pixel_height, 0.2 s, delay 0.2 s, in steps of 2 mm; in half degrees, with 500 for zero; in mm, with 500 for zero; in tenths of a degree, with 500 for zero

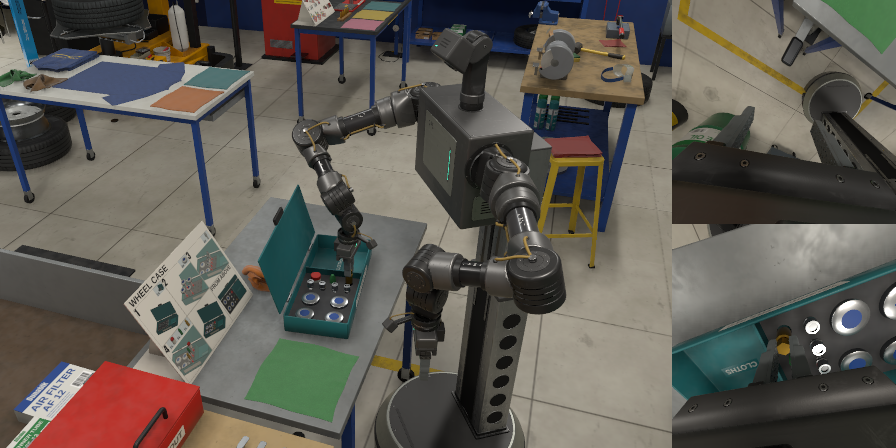R 23 1243 1644, 0 100 0, -33 0 -94, 16. L 187 1097 1090, 0 100 0, 2 0 100, 79. Base. Camera 2168, -1 54 84, 100 2 0

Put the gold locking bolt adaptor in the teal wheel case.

R348271460500500500484 B500500500
